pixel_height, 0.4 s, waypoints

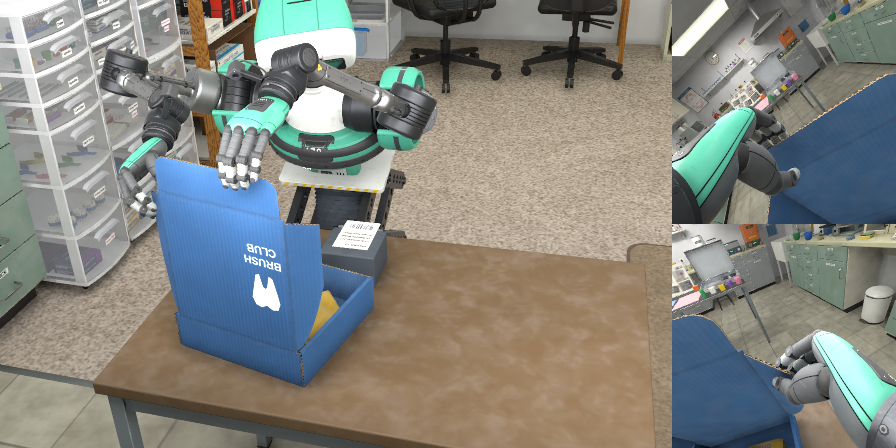R -354 642 1235, 40 64 -66, -86 1 -51, 0, tips 17 41 124, 25 53 125, 3 52 125, -12 52 121, -28 51 109. L -179 540 1118, -17 93 -34, 43 38 82, 40, tips 15 -19 124, 21 -75 125, 4 -75 125, -13 -75 122, -28 -77 109. Base. Camera 926, -3 49 87, 100 5 0

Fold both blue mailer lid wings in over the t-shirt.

R155205284500500499501t504533482i495482491m501491495r500496498l500501500 L239178385500500500491t500494500i500504500m500505500r500505500l500506500 B500500500
